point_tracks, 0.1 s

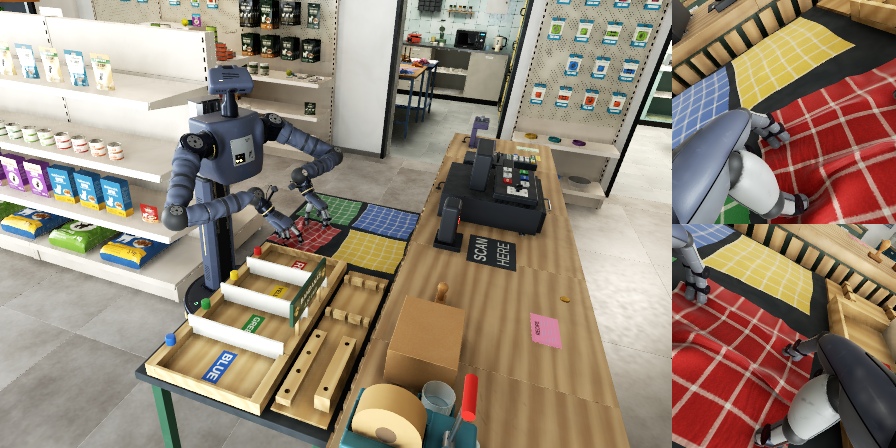R -193 57 1755, 12 79 60, 89 19 -42, 94, tips 16 -3 124, 24 104 125, 6 107 125, -10 40 66, -21 39 60. L -88 1 1871, -11 95 31, -92 -21 33, 65, tips 15 -7 125, 24 -87 125, 6 -86 125, -10 -40 66, -21 -39 59. Base. Camera 929, 5 -87 -49
0: (282.2, 213.3, 1.683)
1: (276.3, 234.1, 1.779)
2: (299.6, 239.8, 1.731)
3: (0.016, -0.003, 0.124)
4: (0.024, 0.104, 0.125)
5: (0.006, 0.107, 0.125)
6: (-0.010, 0.040, 0.066)
7: (-0.021, 0.039, 0.060)
10: (317.4, 196.7, 1.834)
11: (306.1, 221.2, 1.885)
12: (323.7, 225.4, 1.856)
13: (0.015, -0.007, 0.125)
14: (0.024, -0.087, 0.125)
15: (0.006, -0.086, 0.125)
16: (-0.010, -0.040, 0.066)
17: (-0.021, -0.039, 0.059)
base: (0.000, 0.000, 0.000)

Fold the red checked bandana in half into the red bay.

0: (281.0, 213.0, 1.685)
1: (274.9, 233.7, 1.782)
2: (298.7, 239.5, 1.733)
3: (0.016, -0.008, 0.124)
4: (0.024, 0.105, 0.125)
5: (0.006, 0.108, 0.126)
6: (-0.010, 0.040, 0.067)
7: (-0.021, 0.039, 0.059)
10: (317.8, 197.0, 1.834)
11: (307.3, 221.8, 1.884)
12: (323.5, 225.5, 1.858)
13: (0.015, -0.014, 0.125)
15: (0.006, -0.087, 0.126)
17: (-0.021, -0.040, 0.059)
